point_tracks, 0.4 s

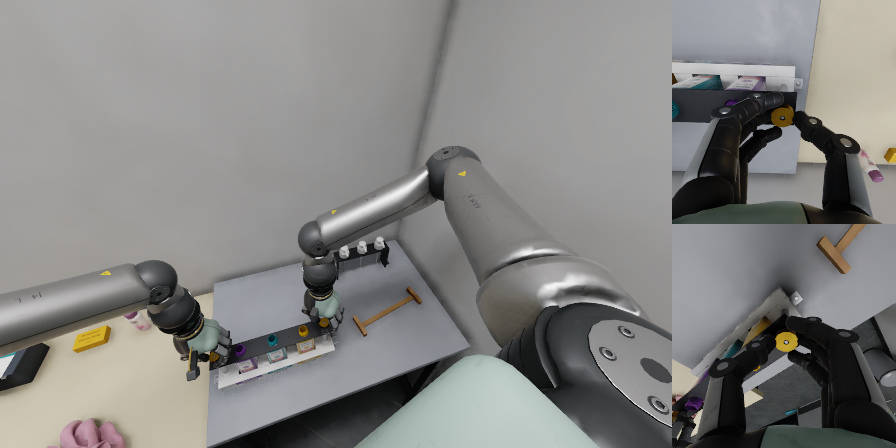R -36 272 702, 0 75 66, 95 20 -23, 22, tips 0 -18 144, 23 11 144, 0 22 147, -23 10 144. L -311 332 634, 0 75 67, -97 18 -19, 22, tips 0 19 144, 23 -10 144, 0 -21 147, -23 -8 144. Base. Camera 1660, 0 -75 -66
0: (320.4, 296.1, 0.622)
1: (315.2, 317.8, 0.707)
2: (329.4, 322.2, 0.697)
3: (0.000, -0.018, 0.144)
4: (0.023, 0.011, 0.144)
5: (0.000, 0.022, 0.147)
6: (-0.023, 0.010, 0.144)
10: (194.0, 332.7, 0.554)
11: (203.1, 356.5, 0.630)
12: (220.7, 351.9, 0.638)
13: (0.000, 0.019, 0.144)
14: (0.023, -0.010, 0.144)
15: (0.000, -0.021, 0.147)
16: (-0.023, -0.008, 0.144)
base: (0.000, 0.000, 0.000)

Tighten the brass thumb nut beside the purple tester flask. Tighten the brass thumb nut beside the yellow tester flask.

0: (321.5, 296.4, 0.622)
1: (321.5, 316.3, 0.710)
2: (324.5, 325.0, 0.691)
3: (0.000, -0.011, 0.142)
4: (0.023, 0.014, 0.145)
5: (0.000, 0.010, 0.143)
6: (-0.023, 0.013, 0.145)
10: (195.7, 332.6, 0.554)
11: (210.3, 351.0, 0.639)
12: (216.5, 357.7, 0.627)
13: (0.000, 0.010, 0.141)
14: (0.023, -0.012, 0.145)
15: (0.000, -0.012, 0.145)
16: (-0.023, -0.011, 0.145)
